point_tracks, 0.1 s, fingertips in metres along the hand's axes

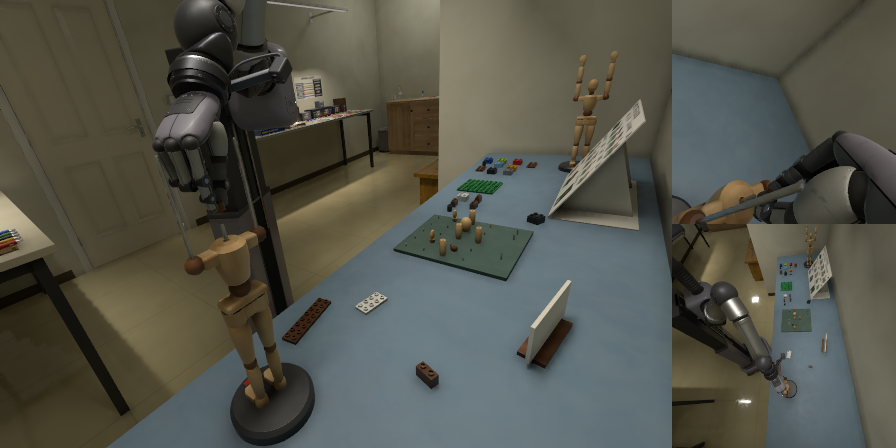R -134 -27 348, 13 91 39, -19 41 -89, 2, tips 13 28 105, 13 49 107, 5 37 55, -9 35 50. Base. Camera 1143, -12 -91 -40
0: (178.5, 80.6, 0.302)
1: (219.1, 195.3, 0.358)
2: (208.4, 202.0, 0.338)
3 thumb: (0.013, 0.028, 0.105)
4 index: (0.013, 0.049, 0.107)
5 middle: (0.005, 0.037, 0.055)
6 ring: (-0.009, 0.035, 0.050)
base: (0.000, 0.000, 0.000)

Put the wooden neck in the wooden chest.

0: (177.1, 82.8, 0.297)
1: (218.0, 199.3, 0.351)
2: (208.3, 205.5, 0.333)
3 thumb: (0.015, 0.037, 0.103)
4 index: (0.014, 0.040, 0.104)
5 middle: (0.005, 0.037, 0.056)
